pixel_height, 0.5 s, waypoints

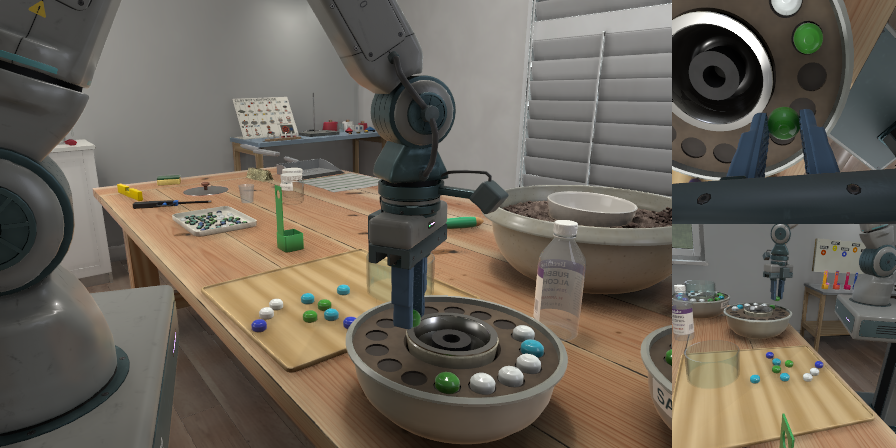R 78 251 524, 0 100 0, -52 0 -85, 24. Camera 398, -1 27 96, 100 2 0

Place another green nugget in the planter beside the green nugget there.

R413366095500502500476
